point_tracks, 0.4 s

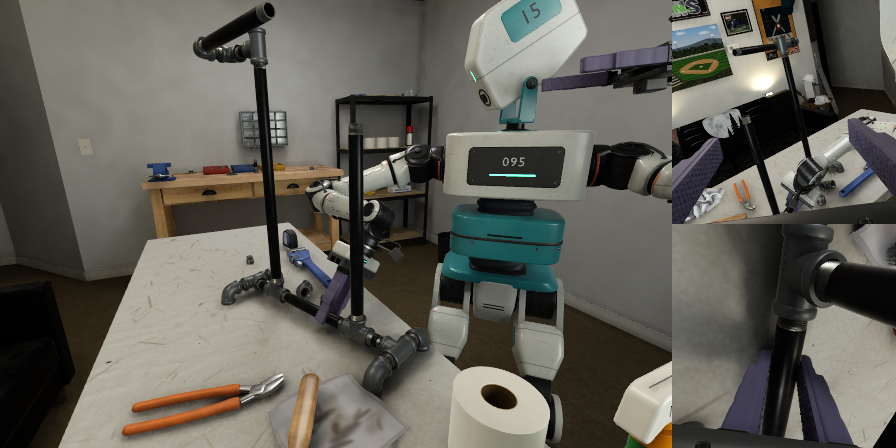R -21 210 731, -45 89 -8, -58 -36 -73, 26. L 434 -279 616, -99 6 15, 14 -17 97, 128. Camera 424, -2 -96 -26
0: (349.7, 268.9, 0.740)
1: (331.5, 318.7, 0.747)
2: (319.1, 315.6, 0.714)
10: (637.7, 66.5, 0.597)
11: (546.5, 84.2, 0.688)
12: (590.1, 62.8, 0.543)

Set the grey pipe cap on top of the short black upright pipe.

0: (353.9, 270.9, 0.728)
1: (332.8, 321.5, 0.722)
2: (327.4, 320.2, 0.706)
10: (638.4, 66.5, 0.597)
11: (547.1, 84.2, 0.687)
12: (590.8, 62.7, 0.543)
